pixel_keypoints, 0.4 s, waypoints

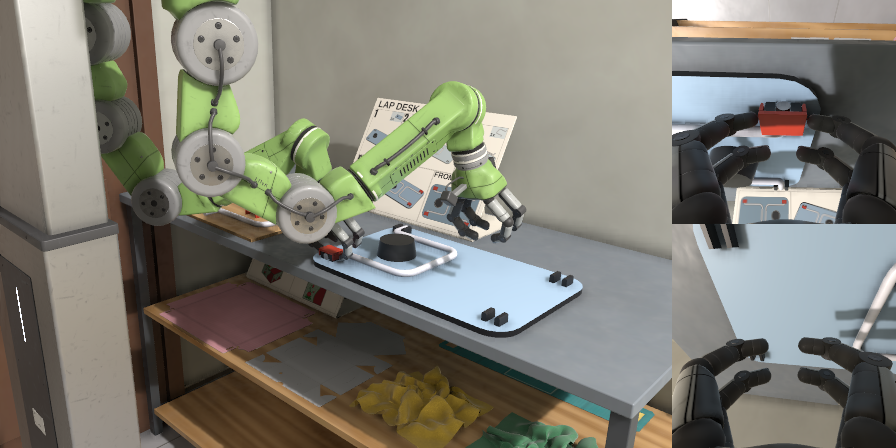R 282 22 1198, 32 86 40, -67 -10 74, 29, tips 18 -22 130, 18 22 131, -18 22 131, -18 -22 131. L 4 54 1375, 25 82 52, -70 -23 68, 49, tips 18 30 131, 18 -34 134, -18 -22 128, -18 21 128. Base. Camera 518, 0 -95 -32

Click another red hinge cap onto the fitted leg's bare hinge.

R638430500666519498641515502t500500500i500500500m500500500r500500500 L485459499487524501513538497t500504502i500496505m500488505r500512505 B500500500
